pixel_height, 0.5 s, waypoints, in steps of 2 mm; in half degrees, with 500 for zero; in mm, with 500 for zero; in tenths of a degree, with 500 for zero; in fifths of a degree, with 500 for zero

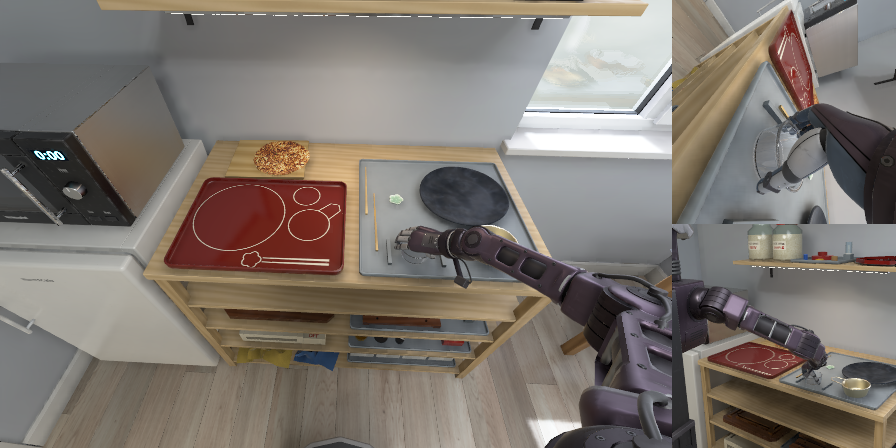R 205 630 463, 5 89 45, -95 -10 31, 78, tips 13 -5 105, 18 87 105, 3 84 105, -11 84 102, -23 82 89. Base. Head -10 48. Camera 1484, 0 75 66, 100 0 0

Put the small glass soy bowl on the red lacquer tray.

R419235456500500500490t499516503i499490503m501490500r501497500l500498501
